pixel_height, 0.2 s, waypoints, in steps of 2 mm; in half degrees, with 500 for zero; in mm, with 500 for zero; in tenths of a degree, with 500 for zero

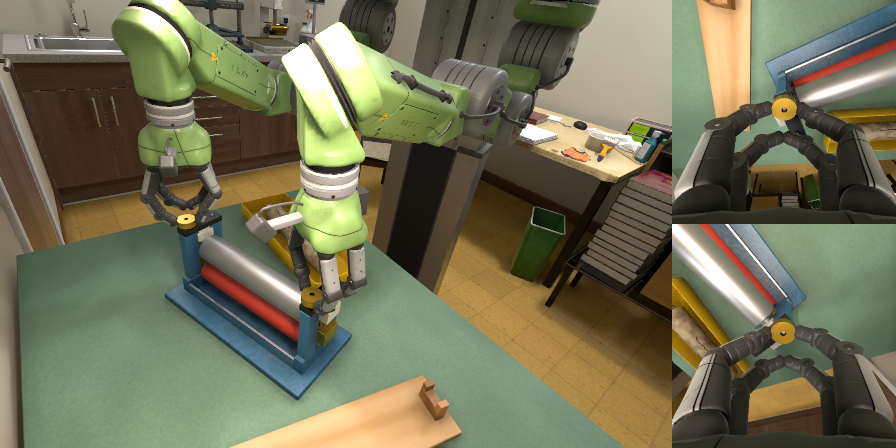R -206 318 488, -1 100 6, -96 0 -27, 22, tips 18 -19 147, 18 19 146, -18 6 142, -18 -6 142. L 21 319 337, 6 100 4, -52 0 86, 22, tips 19 19 147, 18 -19 147, -18 -6 142, -18 6 142. Base. Camera 1336, 6 54 84, 99 -11 0

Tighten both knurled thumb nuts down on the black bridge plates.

R183210509500474500502t500499500i500501500m500501500r500499500 L322285509500474500501t500500500i500499500m500499500r500501500 B500500500
